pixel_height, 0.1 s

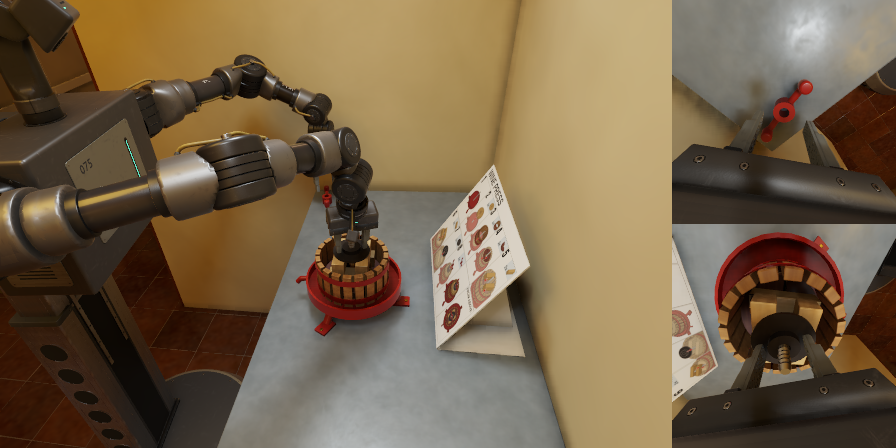R -2 597 773, -5 97 24, -98 0 -19, 54. L -82 711 1277, 0 100 0, -91 0 -41, 56. Base. Camera 783, -4 57 82, 100 7 0

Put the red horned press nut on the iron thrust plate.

R350241195 L325186064 B500500500
